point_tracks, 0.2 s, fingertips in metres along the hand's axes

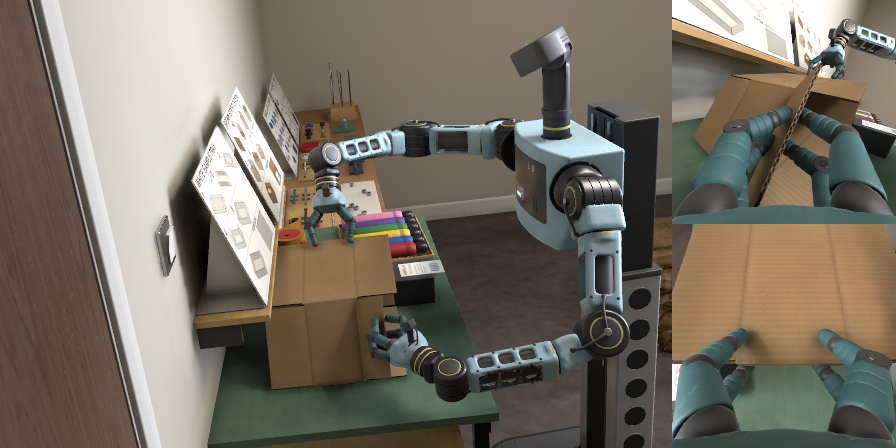R -9 44 1942, 9 97 -21, -99 10 3, 71, tips 20 -45 131, 19 42 130, -19 40 132, -19 -42 131. L 87 225 1663, -62 -36 69, 77 -44 46, 0, tips 17 16 131, 19 1 127, -19 -17 132, -19 -3 126. Base. Camera 1756, -11 -92 -37
0: (327.2, 194.4, 1.967)
1: (349.6, 238.6, 1.940)
2: (313.6, 242.3, 1.943)
3 thumb: (0.020, -0.045, 0.131)
4 index: (0.019, 0.042, 0.130)
5 middle: (-0.019, 0.040, 0.132)
6 ring: (-0.019, -0.042, 0.131)
10: (414.3, 353.8, 1.580)
11: (379.0, 325.0, 1.668)
12: (372.1, 329.7, 1.659)
13 thumb: (0.017, 0.016, 0.131)
14 index: (0.019, 0.001, 0.127)
15 middle: (-0.019, -0.017, 0.132)
16 ring: (-0.019, -0.003, 0.126)
base: (0.000, 0.000, 0.000)

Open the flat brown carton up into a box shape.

0: (327.1, 196.3, 1.956)
1: (349.5, 240.9, 1.931)
2: (313.8, 244.7, 1.934)
3 thumb: (0.018, -0.045, 0.131)
4 index: (0.019, 0.041, 0.131)
5 middle: (-0.019, 0.041, 0.131)
10: (414.7, 357.6, 1.573)
11: (379.4, 326.7, 1.659)
12: (372.5, 331.6, 1.650)
13 thumb: (0.019, -0.008, 0.119)
14 index: (0.019, 0.025, 0.109)
15 middle: (-0.019, 0.023, 0.110)
16 ring: (-0.019, -0.021, 0.113)
